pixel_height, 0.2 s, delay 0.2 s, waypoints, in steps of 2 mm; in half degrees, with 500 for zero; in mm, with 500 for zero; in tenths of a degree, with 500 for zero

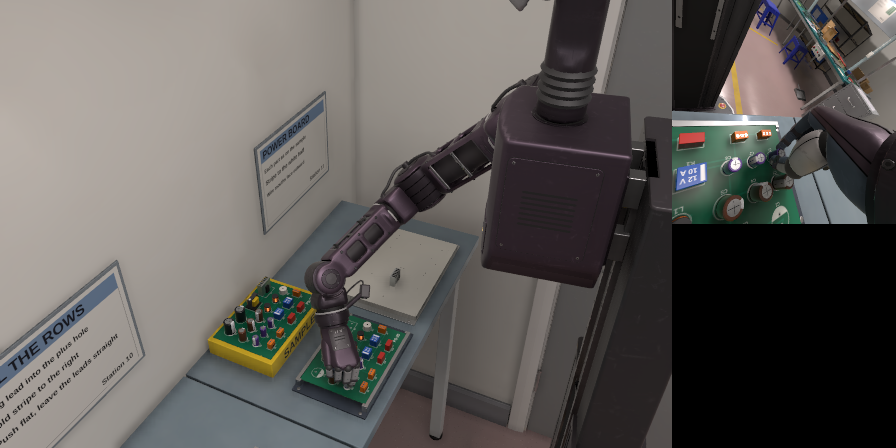R -5 950 812, -2 100 0, 30 1 -95, 2, tips 13 28 104, 14 48 105, 6 38 53, -9 36 47, -18 35 43. Base. Camera 1792, -2 59 81, 100 3 0

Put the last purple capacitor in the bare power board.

R347379420500500500498t501511496i502489496m500500500r501499501l500500500 B501500500
